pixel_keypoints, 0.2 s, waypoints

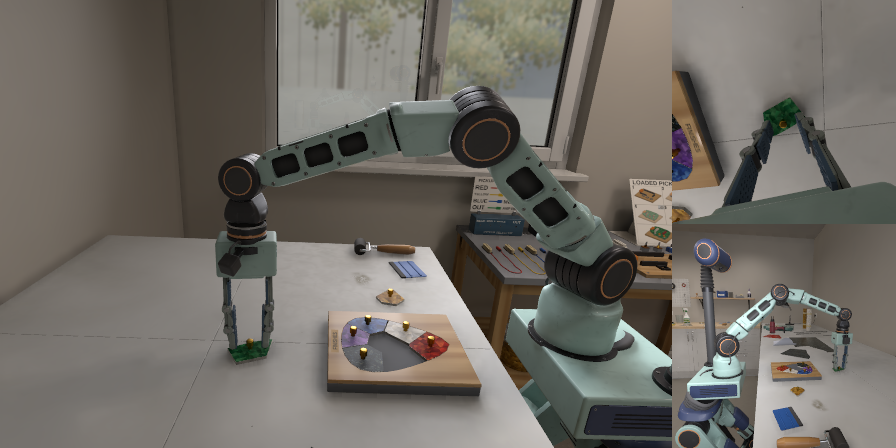R -152 193 728, -4 95 30, -99 0 -16, 42. Base. Camera 450, 4 -95 -31

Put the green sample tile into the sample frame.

R412572502419665497407665506 B500500500
